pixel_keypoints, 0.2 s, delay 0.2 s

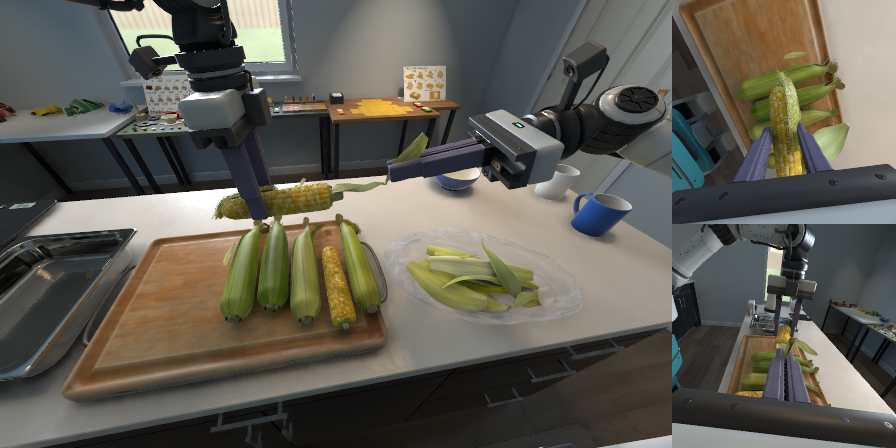R 88 -78 336, -96 18 20, 3 -66 75, 2. L -119 -36 380, 8 75 65, 2 -66 75, 41. Base. Head -12 41. Camera 451, 0 -75 -66

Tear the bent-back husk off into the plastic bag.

R666386497577424492572410502 L399353500430453490421480510 B500500500 E500500
